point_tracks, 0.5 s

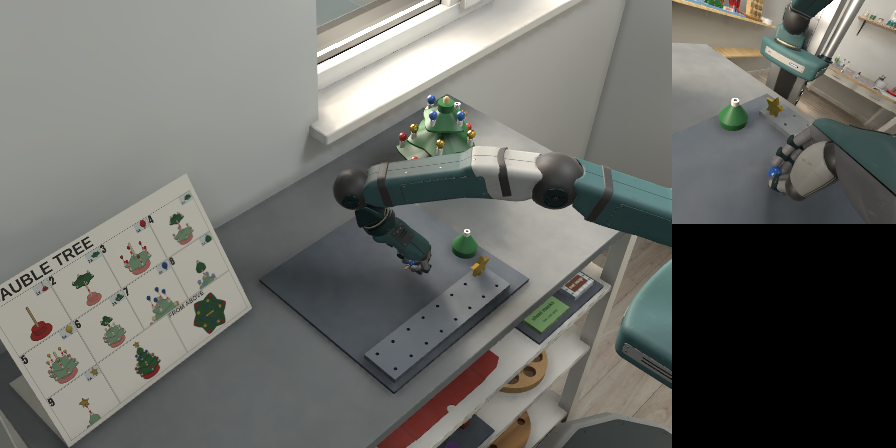R 153 76 1601, 10 48 87, 81 47 -35, 9, tips 14 33 124, 24 57 125, 7 57 125. Camera 1195, 0 -73 -68
0: (410.0, 233.1, 1.496)
1: (404.9, 257.4, 1.606)
2: (417.0, 264.3, 1.596)
3: (0.014, 0.033, 0.124)
4: (0.024, 0.057, 0.125)
5: (0.007, 0.057, 0.125)

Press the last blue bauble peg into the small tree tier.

0: (409.8, 238.6, 1.505)
1: (406.6, 263.5, 1.613)
2: (415.0, 268.2, 1.606)
3: (0.015, 0.048, 0.119)
4: (0.022, 0.051, 0.123)
5: (0.006, 0.047, 0.120)
